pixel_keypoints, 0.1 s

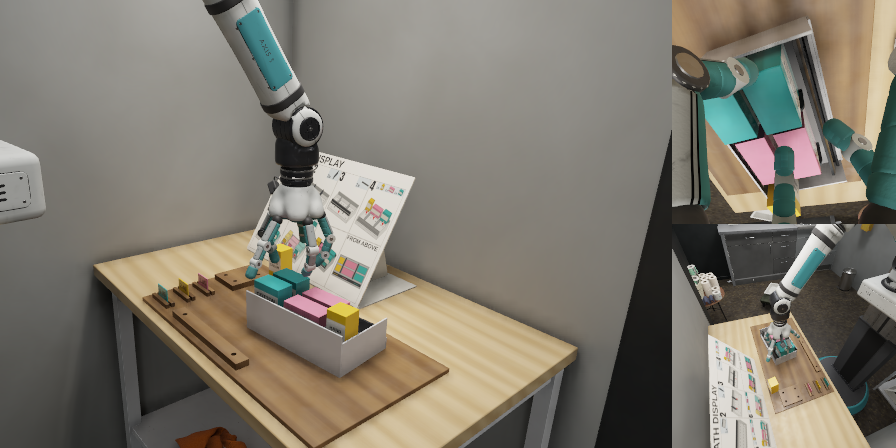R -77 68 997, -4 95 31, 92 16 -37, 68, tips 0 -42 147, 102 -34 138, 24 33 146, -25 35 147, -101 -33 139. Base. Camera 518, 4 -95 -32

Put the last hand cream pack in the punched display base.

R460461500437546501480560499t500500500i509497492m501501500r500500500l491497493 B500500500
